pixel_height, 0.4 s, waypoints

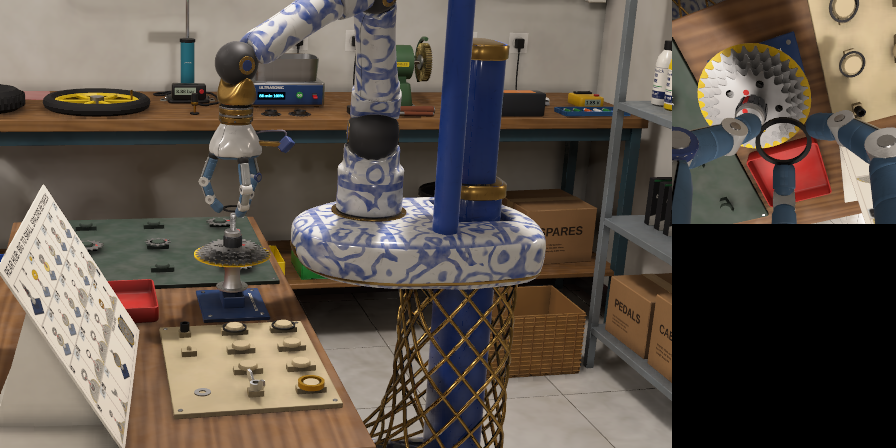R -160 492 1758, 0 100 -2, -57 -1 -82, 39, tips 0 -27 147, 23 13 147, -24 14 147. Base. Camera 689, 1 28 96, 100 -4 0

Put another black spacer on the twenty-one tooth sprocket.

R232211175502495500485t500502500i497498500m502499499 B500500500
